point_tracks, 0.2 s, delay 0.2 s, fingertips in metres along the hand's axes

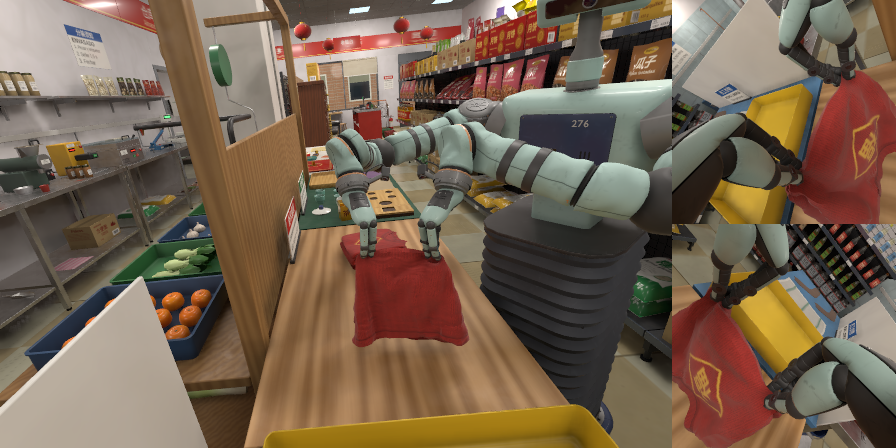R 61 52 612, 9 93 37, 10 36 -93, 0, tips 13 31 105, 18 43 106, 3 43 106. L 175 52 578, 10 93 36, 62 -34 70, 0, tips 13 -32 106, 19 -42 105, 2 -40 106. Base. Camera 1333, -10 -92 -37
0: (362.9, 190.1, 0.568)
1: (365.7, 247.9, 0.621)
2: (367.6, 252.4, 0.603)
3 thumb: (0.013, 0.031, 0.105)
4 index: (0.018, 0.043, 0.106)
5 middle: (0.003, 0.043, 0.106)
10: (432.0, 187.9, 0.534)
11: (433.3, 249.5, 0.585)
12: (428.7, 253.9, 0.571)
13 thumb: (0.013, -0.032, 0.106)
14 index: (0.019, -0.042, 0.105)
15 middle: (0.002, -0.040, 0.106)
base: (0.000, 0.000, 0.000)

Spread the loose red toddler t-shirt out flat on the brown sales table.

0: (366.2, 177.2, 0.562)
1: (369.6, 235.7, 0.618)
2: (371.1, 240.2, 0.600)
3 thumb: (0.015, 0.055, 0.095)
4 index: (0.016, 0.027, 0.098)
5 middle: (0.004, 0.035, 0.102)
10: (435.7, 175.9, 0.525)
11: (437.3, 238.5, 0.579)
12: (432.2, 242.9, 0.566)
13 thumb: (0.016, -0.059, 0.095)
14 index: (0.016, -0.027, 0.099)
15 middle: (0.004, -0.032, 0.101)
